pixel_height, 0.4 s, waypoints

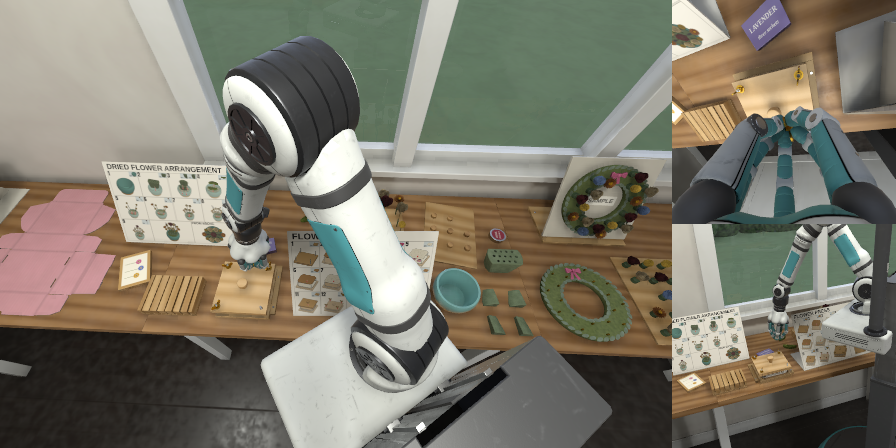R -240 757 405, -16 99 7, 30 12 -95, 8, tips 0 -9 147, 14 -4 147, 9 13 146, -5 10 148, -8 -1 147. Base. Camera 942, 0 82 58, 100 0 0

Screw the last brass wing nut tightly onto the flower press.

R257292126496463484493t500512493i486504492m492488493r509485489l515504491 B500500500
